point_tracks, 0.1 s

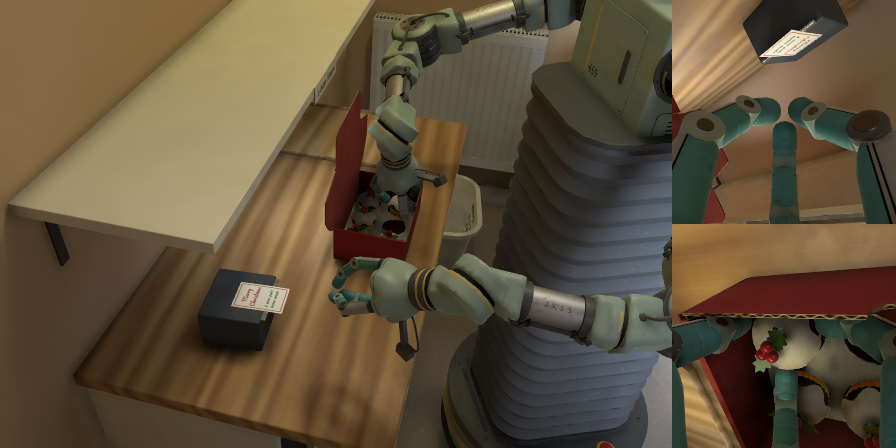R 141 -50 1377, 15 51 85, -80 57 -21, 50, tips 0 -34 146, 28 17 146, -27 18 147. L 9 106 1004, -73 9 67, -54 53 -65, 8, tips 0 12 147, 10 -6 147, -10 -5 147. Base. Camera 886, 1 -77 -64
0: (396.6, 167.3, 1.276)
1: (412.7, 190.7, 1.385)
2: (387.6, 208.9, 1.370)
3: (0.000, -0.034, 0.146)
4: (0.028, 0.017, 0.146)
5: (-0.027, 0.018, 0.147)
10: (401.7, 289.2, 0.924)
11: (335.9, 295.7, 0.995)
12: (345.2, 285.1, 1.013)
13: (0.000, 0.012, 0.147)
14: (0.010, -0.006, 0.147)
15: (-0.010, -0.005, 0.147)
base: (0.000, 0.000, 0.000)

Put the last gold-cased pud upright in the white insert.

0: (398.1, 152.9, 1.257)
1: (413.7, 177.7, 1.366)
2: (388.3, 196.0, 1.351)
10: (401.8, 289.2, 0.923)
11: (335.9, 295.8, 0.995)
12: (345.3, 285.1, 1.013)
15: (-0.011, -0.006, 0.147)
